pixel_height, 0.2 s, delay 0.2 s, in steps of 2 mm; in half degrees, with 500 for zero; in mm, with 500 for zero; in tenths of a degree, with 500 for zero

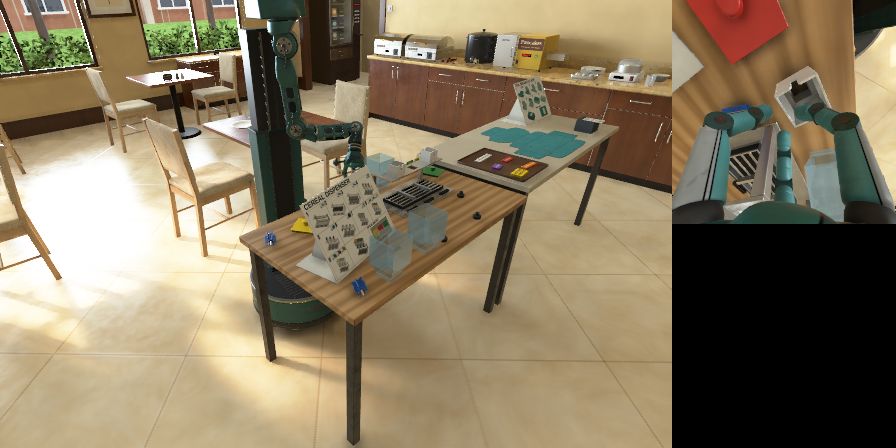R 70 770 1669, 0 100 0, 12 0 99, 32, tips 0 -25 153, 21 12 152, -21 12 152. Base. Camera 1613, -1 51 86, 100 2 0

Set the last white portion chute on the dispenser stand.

R353187411500500500488t500507500i494497500m506497500 B500500500
